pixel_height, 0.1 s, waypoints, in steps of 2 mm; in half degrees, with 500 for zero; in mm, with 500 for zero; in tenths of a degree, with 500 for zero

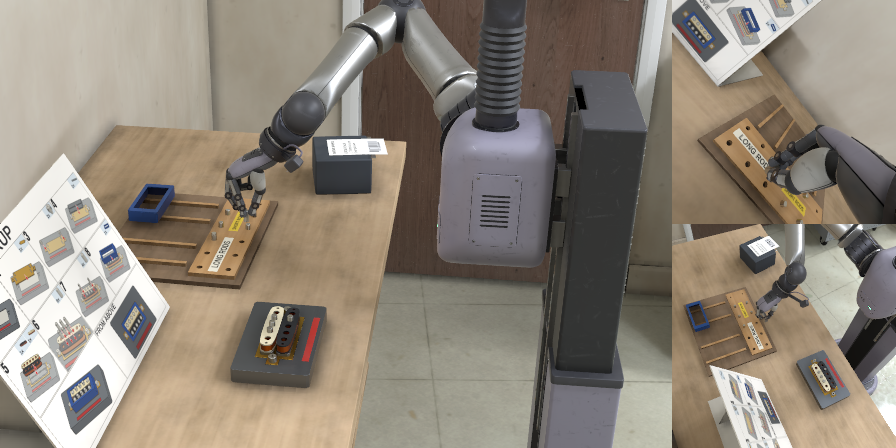R -147 857 1699, 0 100 0, -99 0 13, 1, tips 12 31 105, 20 43 106, 5 46 106, -9 35 51. Base. Camera 1809, 0 46 89, 100 -1 0

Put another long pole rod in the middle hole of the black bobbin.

R255224479500500500499t501506498i500501499m500498499r500500500 B500500500
